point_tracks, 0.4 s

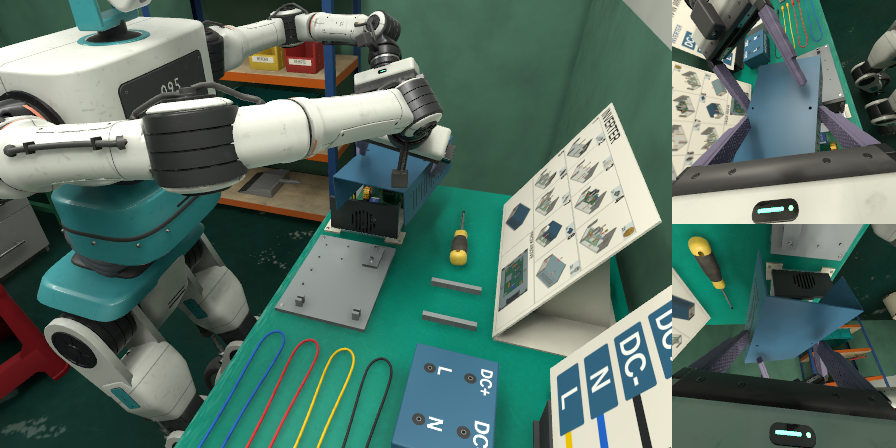R 120 -124 855, 6 12 99, -94 -31 10, 128. L 114 -157 906, 6 98 -18, -89 14 43, 128. Base. Camera 579, -3 -82 -57
0: (403.6, 138.5, 0.737)
1: (435.7, 169.6, 0.848)
2: (360.9, 146.2, 0.863)
10: (386.7, 89.4, 0.927)
11: (358.1, 152.4, 0.938)
12: (427.9, 136.9, 0.874)
base: (0.000, 0.000, 0.000)

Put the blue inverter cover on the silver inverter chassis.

0: (400.5, 137.6, 0.741)
1: (430.5, 168.2, 0.856)
2: (356.4, 144.6, 0.865)
10: (387.7, 88.6, 0.925)
11: (360.8, 152.4, 0.933)
12: (431.1, 134.5, 0.872)
base: (0.000, 0.000, 0.049)
